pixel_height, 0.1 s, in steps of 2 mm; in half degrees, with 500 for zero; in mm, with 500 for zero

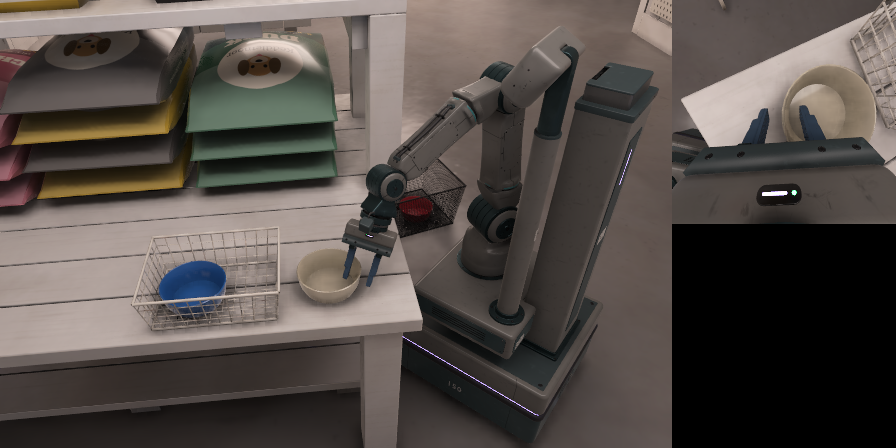R 19 826 870, -29 89 -35, -93 -19 30, 44. Camera 1441, -2 61 79, 100 4 0

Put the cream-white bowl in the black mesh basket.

R356281300500500500500
